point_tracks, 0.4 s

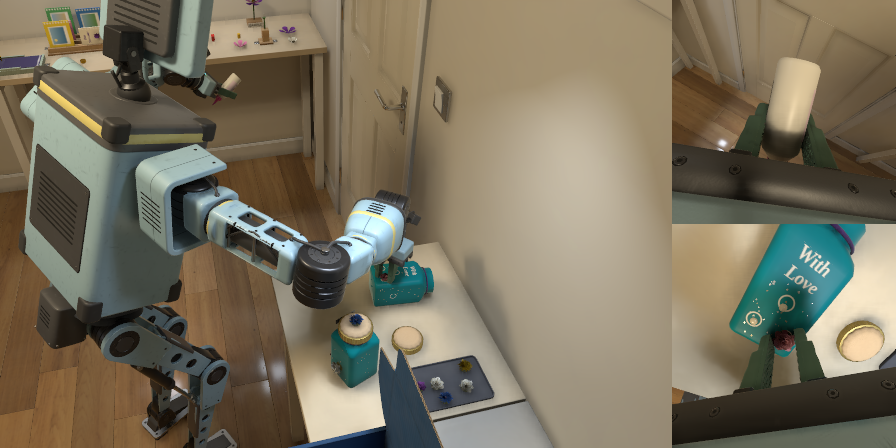R 119 122 1452, -1 76 65, 82 38 -43, 24. L -343 -425 1936, 66 16 73, 55 56 -62, 35. Base. Camera 1139, 1 -76 -65
0: (387.4, 236.7, 1.374)
1: (376.4, 269.9, 1.462)
2: (391.8, 277.4, 1.443)
10: (197.6, 78.9, 1.848)
11: (232.3, 94.9, 1.919)
12: (224.7, 87.8, 1.953)
base: (0.000, 0.000, 0.000)

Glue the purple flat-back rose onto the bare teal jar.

0: (387.3, 237.4, 1.375)
1: (374.6, 269.6, 1.465)
2: (393.5, 278.9, 1.442)
10: (197.6, 78.9, 1.847)
11: (232.2, 94.8, 1.919)
12: (224.8, 87.9, 1.952)
